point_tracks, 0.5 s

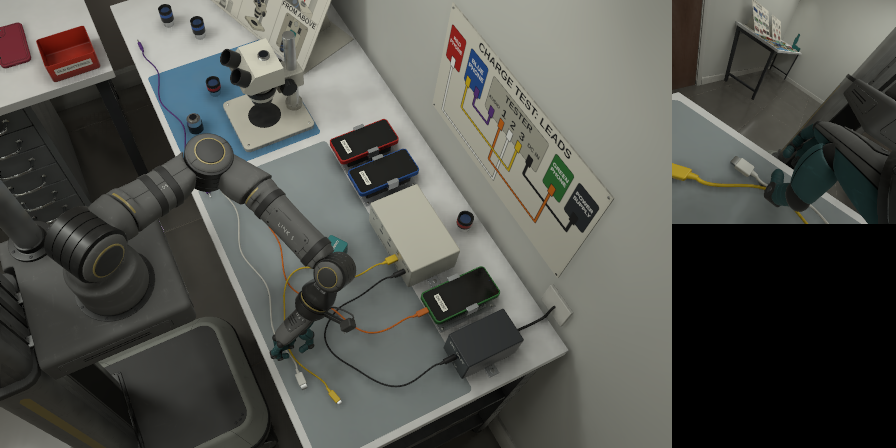R -83 259 1283, 6 69 72, -92 32 -22, 10, tips 15 23 90, 15 56 91, 5 37 62. Base. Camera 1300, 0 -50 -87
0: (286.3, 318.2, 1.197)
1: (300.6, 350.8, 1.286)
2: (286.3, 356.3, 1.279)
3: (0.015, 0.023, 0.090)
4: (0.015, 0.056, 0.091)
5: (0.005, 0.037, 0.062)
base: (0.000, 0.000, 0.000)

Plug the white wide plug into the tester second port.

0: (285.9, 322.4, 1.209)
1: (300.2, 354.4, 1.299)
2: (285.9, 359.9, 1.292)
3: (0.014, 0.023, 0.090)
4: (0.014, 0.056, 0.092)
5: (0.005, 0.036, 0.062)
